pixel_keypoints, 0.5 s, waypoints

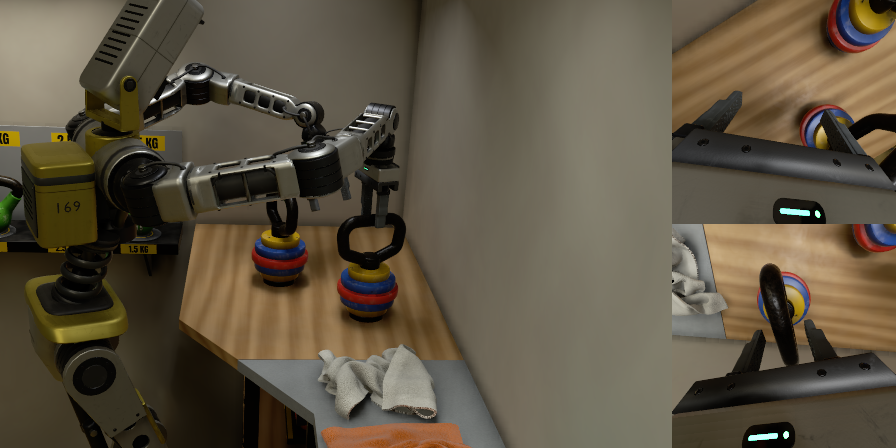R 78 -15 1762, -6 94 34, -41 -34 85, 55. L -12 -56 1994, 25 96 10, -61 24 -75, 110. Base. Camera 813, 6 -94 -34

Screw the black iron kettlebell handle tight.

R539423505 B500500500
